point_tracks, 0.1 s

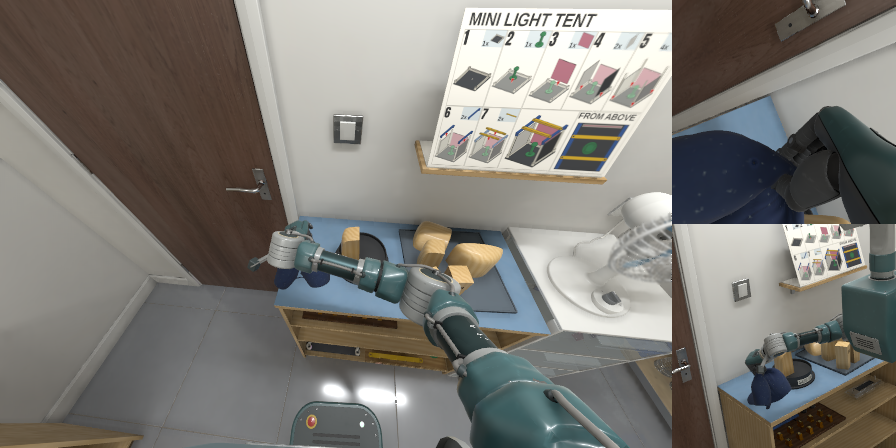R -103 66 734, 32 43 85, -34 -78 52, 0, tips 17 35 122, 22 49 125, 5 44 124, -12 49 119, -28 87 110. Base. Camera 708, 0 -66 -75
0: (284.9, 228.5, 0.633)
1: (304.4, 245.8, 0.729)
2: (302.8, 240.8, 0.740)
3: (0.017, 0.035, 0.122)
4: (0.022, 0.049, 0.125)
5: (0.005, 0.044, 0.124)
6: (-0.012, 0.049, 0.119)
7: (-0.028, 0.087, 0.110)
base: (0.000, 0.000, 0.000)

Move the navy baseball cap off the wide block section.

0: (285.2, 229.4, 0.638)
1: (304.5, 246.4, 0.734)
2: (302.9, 241.4, 0.745)
3: (0.020, 0.068, 0.105)
4: (0.018, 0.025, 0.113)
5: (0.006, 0.036, 0.118)
7: (-0.028, 0.088, 0.110)
